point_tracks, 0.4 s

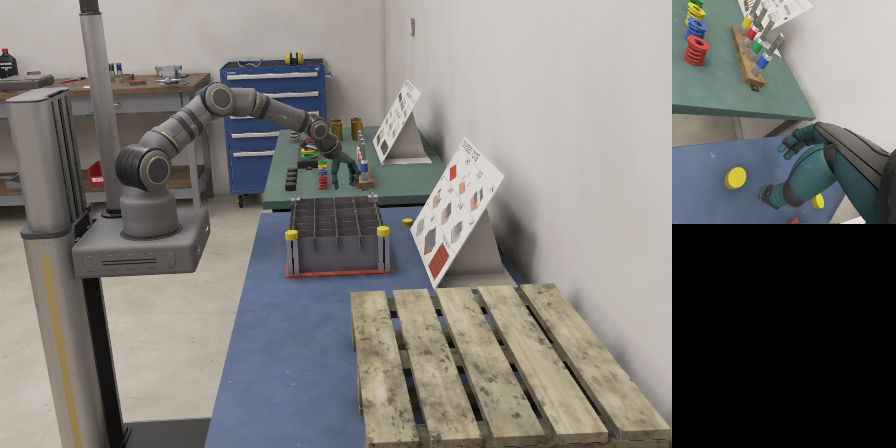R 26 -120 2101, 3 95 31, 80 -21 56, 46, tips 13 10 105, 20 69 106, 6 68 105. Base. Camera 1444, -3 -95 -32
0: (342.5, 143.6, 2.064)
1: (335.0, 185.1, 2.083)
2: (352.4, 181.1, 2.120)
3: (0.013, 0.010, 0.105)
4: (0.020, 0.069, 0.106)
5: (0.006, 0.068, 0.105)
base: (0.000, 0.000, 0.000)

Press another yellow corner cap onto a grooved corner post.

0: (342.3, 148.1, 2.070)
1: (334.8, 189.4, 2.090)
2: (352.0, 185.2, 2.128)
